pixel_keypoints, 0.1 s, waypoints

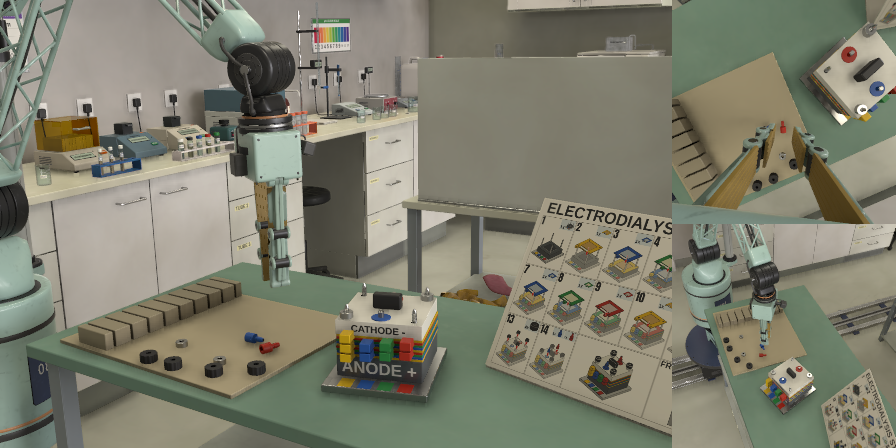R -104 78 1359, 4 97 23, 38 20 -90, 34. Base. Camera 1397, -3 -97 -23

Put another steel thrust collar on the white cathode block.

R381491518380584519390598517 B500500500
